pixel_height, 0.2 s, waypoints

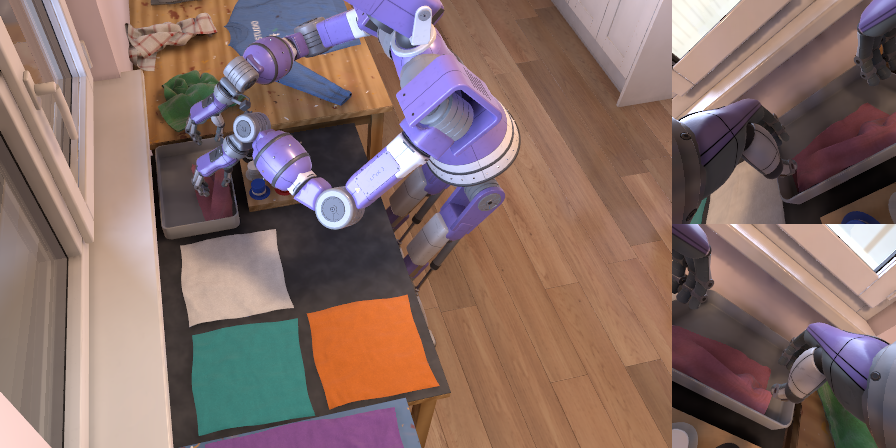R -357 1293 1338, -5 100 -1, -97 -6 -22, 33, tips 15 23 124, 21 71 125, 4 71 125, -13 71 122. L -319 1292 1168, -5 100 -1, 97 5 22, 32, tips 15 -23 124, 21 -71 125, 4 -70 125, -13 -71 122. Base. Camera 1392, 0 78 63, 100 1 0

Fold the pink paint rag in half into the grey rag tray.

R199139098500499499499t500500500i500500500m500500500r500500500 L205185099500500500499t500500500i500500500m500500500r500500500
